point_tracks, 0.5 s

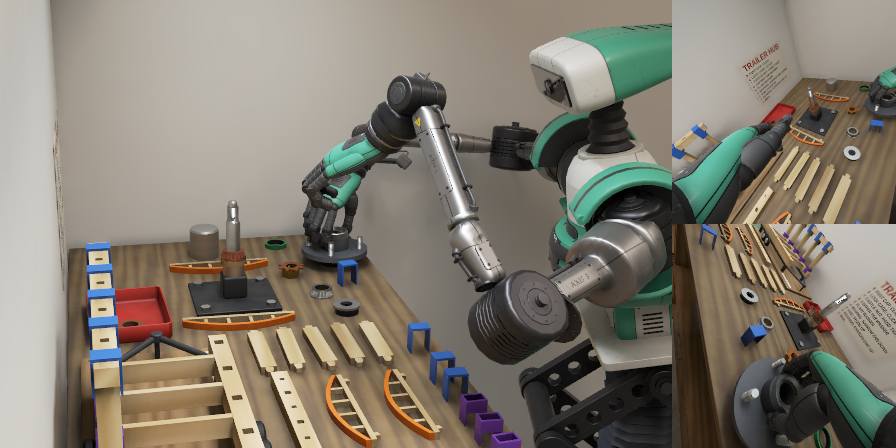R -3 31 1954, -10 93 34, -60 22 -77, 47, tips 16 16 124, 22 78 126, 3 78 125, -12 70 122, -27 81 109. L 27 -27 1466, 6 84 53, 95 11 -29, 0, tips 64 -96 80, 23 -80 105, 5 -84 111, -13 -78 106, -31 -69 91. Base. Camera 1541, 2 -95 -31
0: (339.7, 181.3, 1.913)
1: (343.6, 234.5, 1.980)
2: (323.6, 242.4, 1.928)
3: (0.016, 0.016, 0.124)
4: (0.022, 0.078, 0.126)
5: (0.003, 0.078, 0.125)
6: (-0.012, 0.070, 0.122)
7: (-0.027, 0.081, 0.109)
10: (348.2, 133.4, 1.402)
11: (359.2, 205.7, 1.463)
12: (346.4, 204.2, 1.469)
13: (0.064, -0.096, 0.080)
14: (0.023, -0.080, 0.105)
15: (0.005, -0.084, 0.111)
16: (-0.013, -0.078, 0.106)
17: (-0.031, -0.069, 0.091)
base: (0.000, 0.000, 0.000)

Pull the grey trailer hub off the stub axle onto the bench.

0: (338.8, 182.7, 1.914)
1: (344.9, 235.1, 1.985)
2: (321.8, 244.6, 1.926)
3: (0.016, 0.009, 0.124)
4: (0.022, 0.086, 0.126)
5: (0.003, 0.085, 0.125)
6: (-0.012, 0.079, 0.122)
7: (-0.027, 0.087, 0.110)
10: (347.1, 133.9, 1.402)
11: (358.2, 206.0, 1.463)
12: (345.4, 204.6, 1.469)
